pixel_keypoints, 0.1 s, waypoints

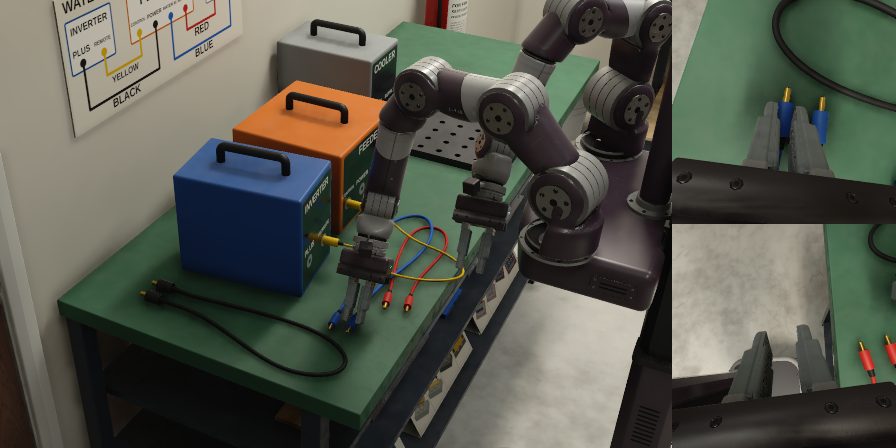R 247 74 1679, -22 97 -7, -94 -20 29, 26. L 35 176 1743, -22 97 1, -93 -22 30, 14. Base. Camera 2019, 2 -83 -55

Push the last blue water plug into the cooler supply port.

R635466504634564504609556504 L525541458506634457515638460 B500501500
